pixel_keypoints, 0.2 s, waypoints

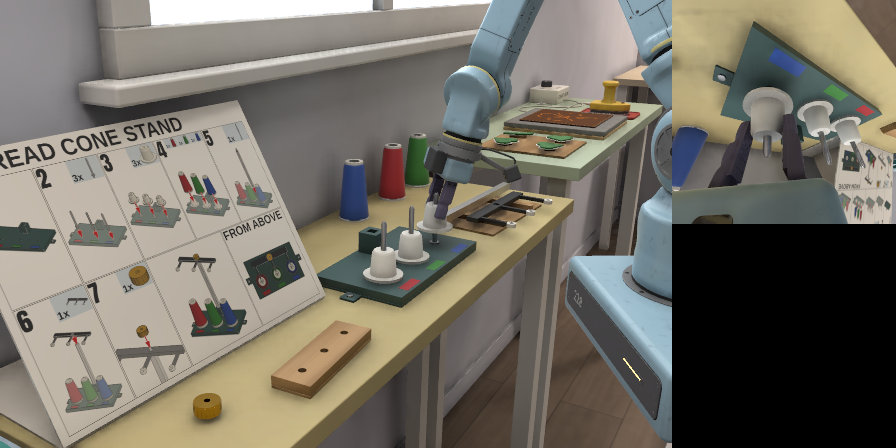R 165 -22 1120, -26 93 26, 21 31 -93, 34. Camera 420, -1 -95 -32

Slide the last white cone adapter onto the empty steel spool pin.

R625387505597487503608501508
